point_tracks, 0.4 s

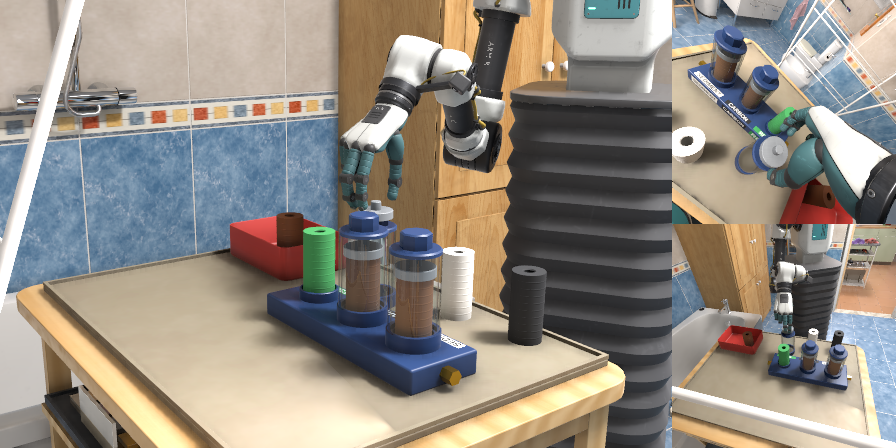R 60 -42 1207, 0 97 25, -68 18 -71, 64, tips 15 7 124, 24 87 125, 6 86 125, -10 40 66, -22 39 59. Base. Camera 1244, 0 -97 -25
0: (376.3, 115.7, 1.176)
1: (392.4, 191.1, 1.236)
2: (356.7, 199.9, 1.177)
3: (0.015, 0.007, 0.124)
4: (0.024, 0.087, 0.125)
5: (0.006, 0.086, 0.125)
6: (-0.010, 0.040, 0.066)
7: (-0.022, 0.039, 0.059)
base: (0.000, 0.000, 0.000)

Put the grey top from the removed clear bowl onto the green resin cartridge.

0: (376.0, 129.8, 1.182)
1: (389.2, 204.9, 1.237)
2: (359.5, 212.8, 1.187)
3: (0.014, 0.014, 0.125)
4: (0.024, 0.079, 0.125)
5: (0.006, 0.079, 0.125)
7: (-0.021, 0.039, 0.058)
